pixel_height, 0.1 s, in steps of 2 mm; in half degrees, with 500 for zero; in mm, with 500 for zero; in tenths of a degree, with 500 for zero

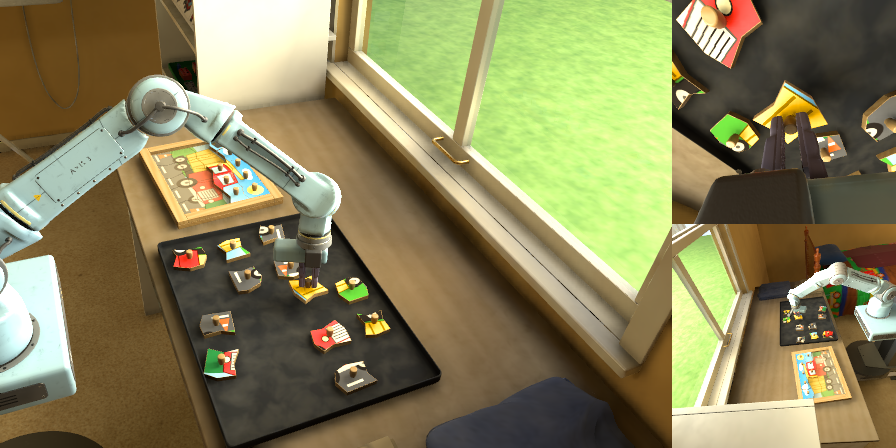R 13 869 937, 0 99 -15, -100 0 0, 13. Base. Camera 1689, 4 61 79, 100 -7 0

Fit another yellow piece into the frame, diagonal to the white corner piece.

R302260421499480500496 B500500500
